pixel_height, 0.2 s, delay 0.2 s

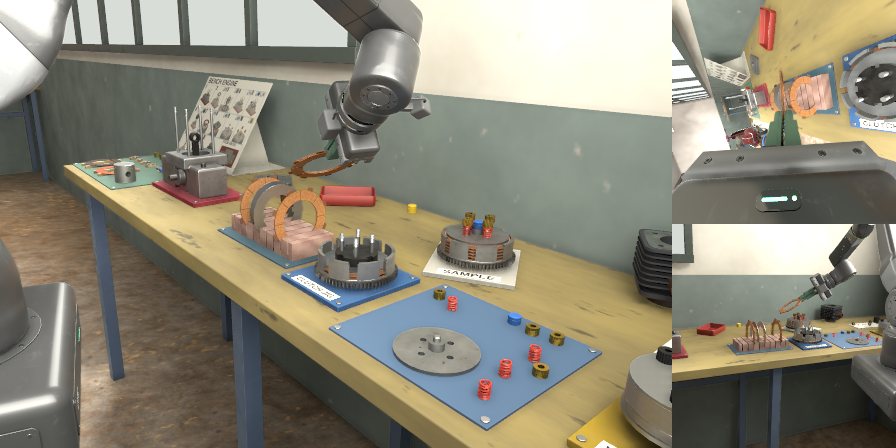R -2 153 851, -28 56 78, 24 83 -51, 2. Base. Camera 360, 0 31 95, 100 -2 0

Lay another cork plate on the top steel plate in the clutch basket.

R362183169527507514498 B500500500
